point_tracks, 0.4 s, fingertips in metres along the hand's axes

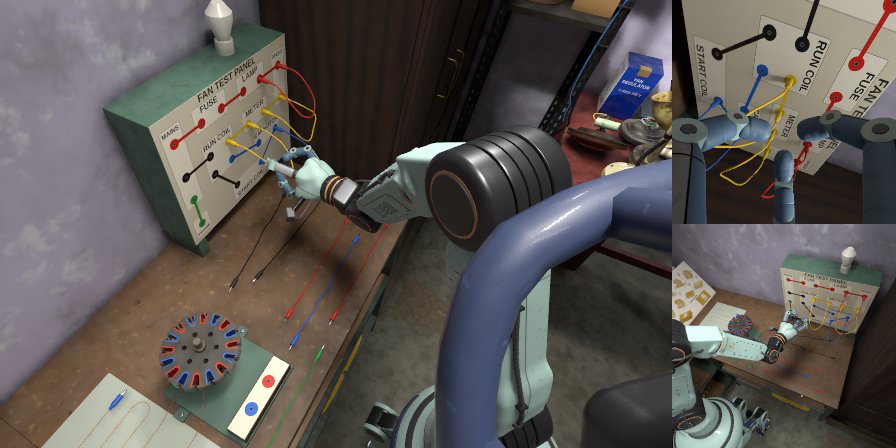R -128 -132 825, -77 -40 50, 6 -82 -57, 26, tips 0 -21 133, 18 10 133, -18 10 133. Base. Camera 852, 5 -63 -77
0: (317.3, 182.0, 0.765)
1: (277.1, 172.5, 0.838)
2: (276.5, 153.4, 0.812)
3 thumb: (0.000, -0.021, 0.133)
4 index: (0.018, 0.010, 0.133)
5 middle: (-0.018, 0.010, 0.133)
base: (0.000, 0.000, 0.000)

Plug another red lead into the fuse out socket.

0: (341.1, 203.3, 0.693)
1: (308.9, 196.3, 0.794)
2: (311.7, 175.0, 0.779)
3 thumb: (0.000, -0.021, 0.132)
5 middle: (-0.018, 0.010, 0.132)
